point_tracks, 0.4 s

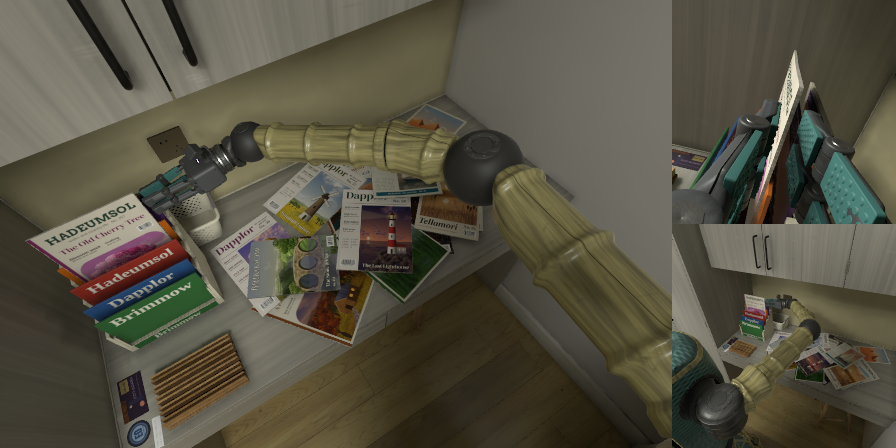R -380 -54 759, -84 54 -11, -50 -67 54, 18. Base. Camera 909, -7 -56 -83
0: (204.7, 167.6, 0.772)
1: (157.1, 203.0, 0.748)
2: (152.9, 191.6, 0.769)
base: (0.000, 0.000, 0.000)

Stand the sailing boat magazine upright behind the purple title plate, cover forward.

0: (225.4, 150.9, 0.770)
1: (186.5, 196.6, 0.752)
2: (176.8, 174.1, 0.794)
